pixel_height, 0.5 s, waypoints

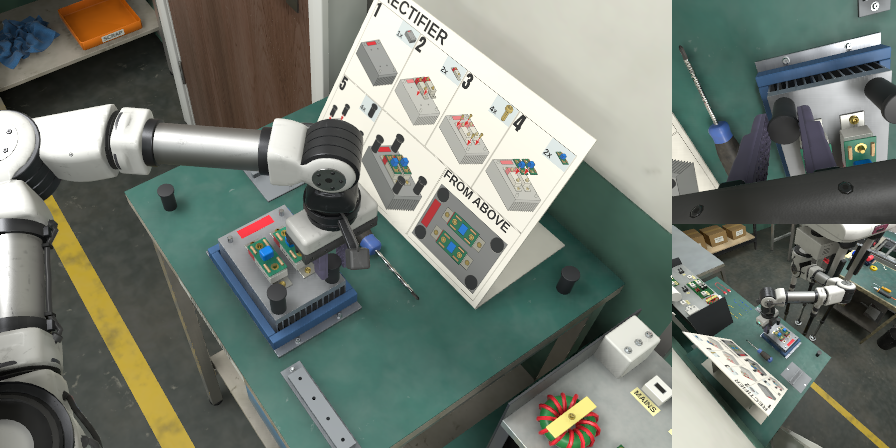R -5 811 539, 0 100 2, -83 1 -56, 25. Base. Camera 906, 0 80 60, 100 0 0

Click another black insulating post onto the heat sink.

R331262095500500500512 B500500500
